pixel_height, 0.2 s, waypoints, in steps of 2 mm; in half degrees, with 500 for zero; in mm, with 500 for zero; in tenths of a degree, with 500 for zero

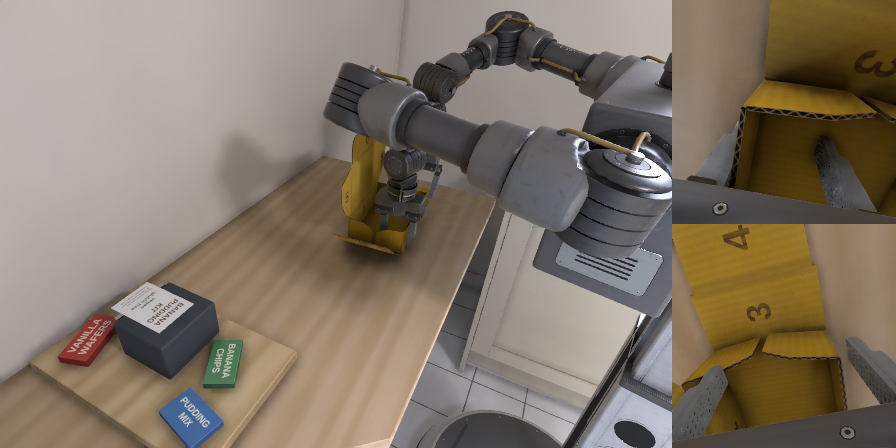R 219 540 1009, -6 100 3, 91 7 -41, 107. L 168 596 850, 2 100 -1, -91 2 42, 58. Base. Camera 1517, 1 55 83, 100 -3 0

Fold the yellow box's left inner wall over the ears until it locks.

R408188485499500498495 L395233465498500498503 B500500500
